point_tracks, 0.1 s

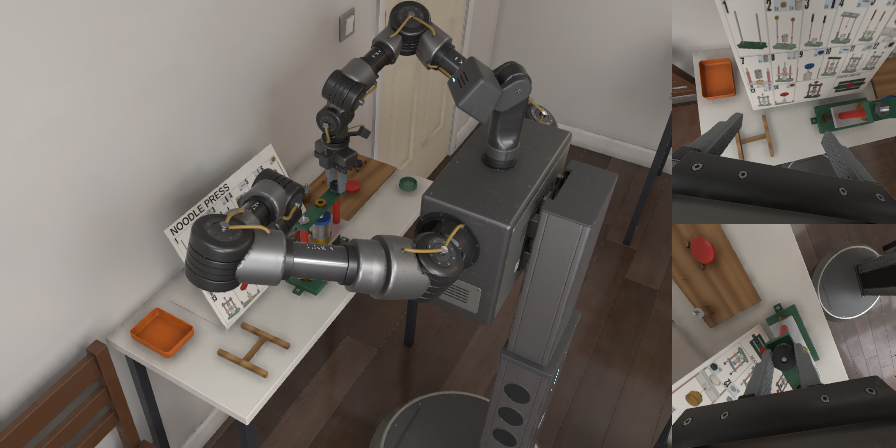R 1 -102 1777, 1 75 66, 70 47 -54, 29. L -172 69 1550, -28 40 87, 82 -38 43, 110. Base. Camera 1322, -1 -75 -66
0: (334.8, 145.6, 1.698)
1: (328.8, 179.6, 1.790)
2: (341.9, 187.8, 1.764)
10: (269.2, 232.8, 1.445)
11: (283.3, 242.0, 1.578)
12: (233.9, 265.1, 1.522)
base: (0.000, 0.000, 0.000)

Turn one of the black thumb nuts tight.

0: (334.3, 145.6, 1.698)
1: (326.5, 178.3, 1.795)
2: (343.3, 189.2, 1.760)
10: (268.9, 232.9, 1.445)
11: (283.1, 242.1, 1.578)
12: (233.7, 265.2, 1.522)
